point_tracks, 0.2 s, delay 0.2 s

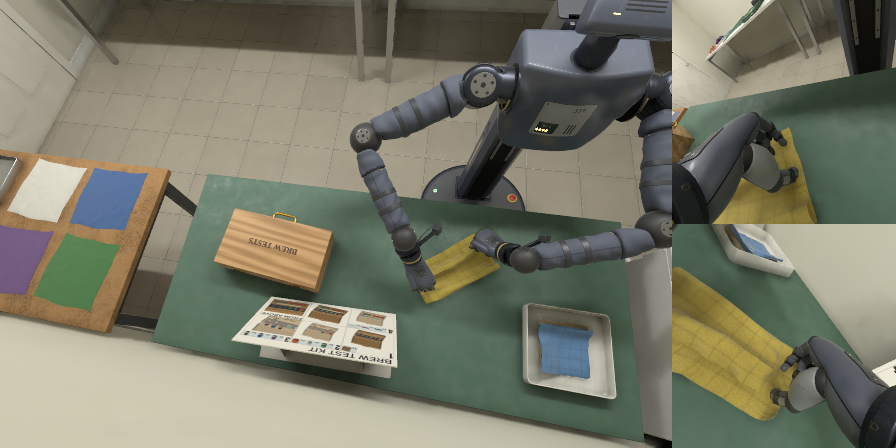R 287 186 1127, 16 34 93, 45 81 -38, 17, tips 15 24 125, 15 70 125, 6 43 74, -10 40 66, -22 39 60. L 490 77 1148, 9 35 93, 50 79 -35, 22, tips 15 -21 124, 15 -72 125, 6 -43 70, -9 -39 63, -21 -39 58. Base. Camera 1960, -10 -35 -93
0: (425.3, 271.7, 1.016)
1: (419.1, 274.6, 1.134)
2: (425.4, 284.5, 1.120)
3: (0.015, 0.024, 0.125)
4: (0.015, 0.070, 0.125)
5: (0.006, 0.043, 0.074)
6: (-0.010, 0.040, 0.066)
7: (-0.022, 0.039, 0.060)
10: (493.4, 234.4, 1.036)
11: (485.4, 251.0, 1.141)
12: (477.3, 240.8, 1.155)
13: (0.015, -0.021, 0.124)
14: (0.015, -0.072, 0.125)
15: (0.006, -0.043, 0.070)
16: (-0.009, -0.039, 0.063)
17: (-0.021, -0.039, 0.058)
base: (0.000, 0.000, 0.000)

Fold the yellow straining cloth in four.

0: (425.1, 271.9, 1.019)
1: (418.8, 274.5, 1.137)
2: (425.3, 284.8, 1.122)
3: (0.015, 0.023, 0.125)
4: (0.015, 0.069, 0.125)
6: (-0.010, 0.041, 0.065)
7: (-0.021, 0.040, 0.059)
10: (493.0, 234.6, 1.038)
11: (486.5, 252.6, 1.140)
12: (476.1, 239.8, 1.159)
13: (0.015, -0.013, 0.124)
14: (0.015, -0.080, 0.125)
15: (0.006, -0.043, 0.074)
16: (-0.010, -0.040, 0.066)
17: (-0.021, -0.039, 0.060)
